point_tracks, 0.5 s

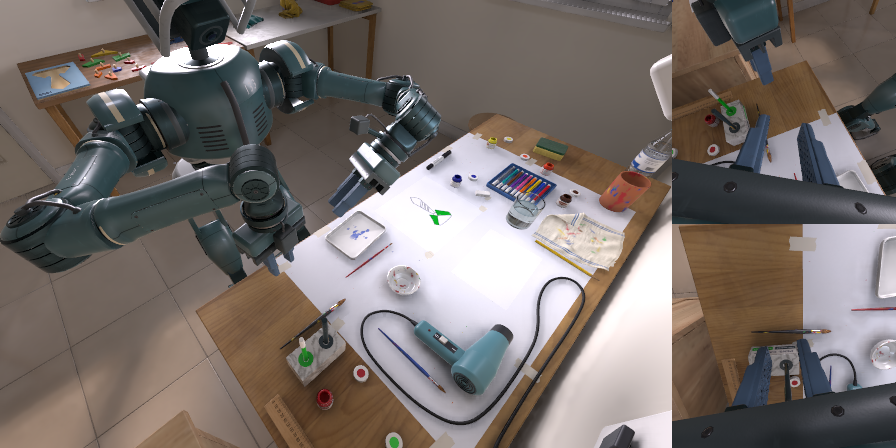R -102 70 565, 4 66 75, 63 -60 50, 28. L 4 -37 584, -67 70 25, -21 -50 84, 31. Base. Camera 674, 0 -66 -75
0: (266.8, 217.5, 0.475)
1: (270.6, 269.7, 0.553)
2: (289.1, 252.6, 0.577)
10: (381.2, 156.4, 0.554)
11: (334.2, 198.2, 0.605)
12: (340.0, 210.0, 0.562)
base: (0.000, 0.000, 0.000)

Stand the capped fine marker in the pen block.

0: (265.0, 214.7, 0.477)
1: (268.4, 266.7, 0.556)
2: (286.9, 249.8, 0.580)
10: (381.2, 156.2, 0.554)
11: (334.1, 198.1, 0.604)
12: (340.0, 209.8, 0.562)
